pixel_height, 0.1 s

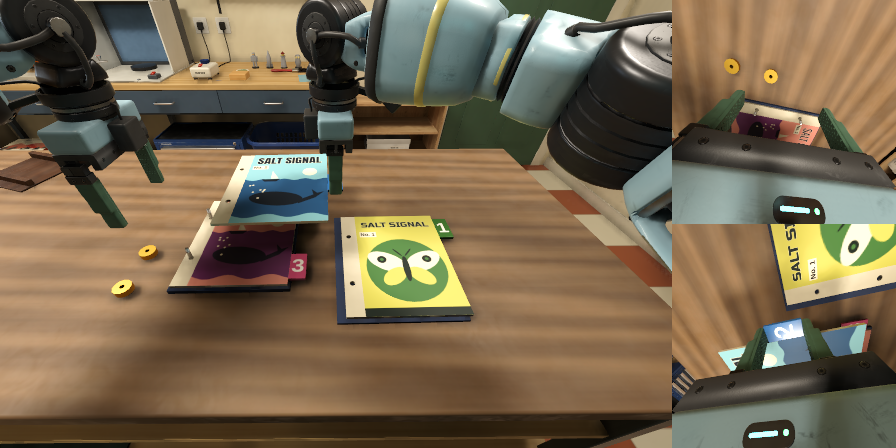R -2 249 409, 0 100 1, 4 1 -100, 49. L -301 236 337, -1 100 0, -3 0 100, 103. Base. Head -11 41. Camera 340, 0 66 75, 100 0 0

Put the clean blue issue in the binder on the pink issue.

R313189090499500501490 L140192108500500500501 B500500500
